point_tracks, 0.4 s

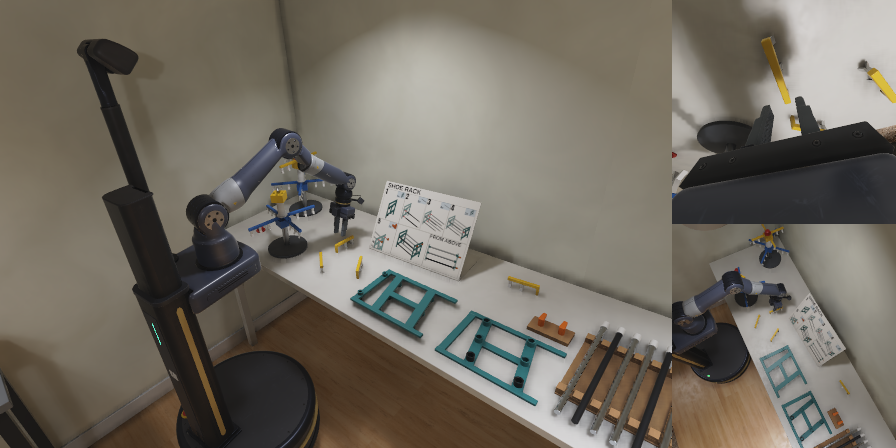R 17 33 1745, -10 94 33, 66 31 -69, 34. Base. Camera 960, -10 -87 -48
0: (341.8, 204.0, 1.706)
1: (334.7, 228.7, 1.763)
2: (343.1, 232.8, 1.726)
base: (0.000, 0.000, 0.000)

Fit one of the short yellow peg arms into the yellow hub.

0: (342.7, 212.4, 1.723)
1: (335.7, 236.6, 1.781)
2: (344.0, 240.8, 1.744)
